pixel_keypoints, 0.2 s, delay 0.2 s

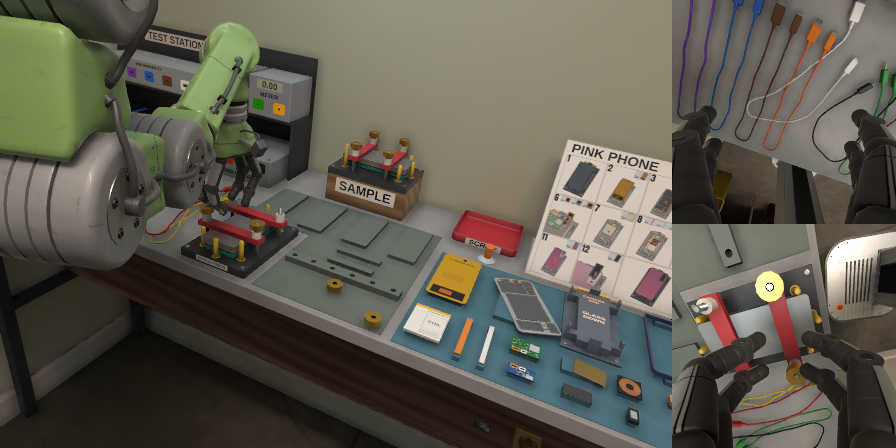R -194 -42 884, -11 88 46, -64 30 -71, 34, tips 19 -25 147, 18 25 147, -18 24 146, -18 -24 146. L -566 -246 1084, -11 88 46, 99 13 1, 126, tips 18 74 147, 18 -74 147, -18 -74 147, -18 74 147. Base. Camera 498, 11 -88 -46

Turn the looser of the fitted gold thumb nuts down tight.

R399375475397465479399482475i500500500m500500500r500500500 L236248500277338500211326500 B500500500
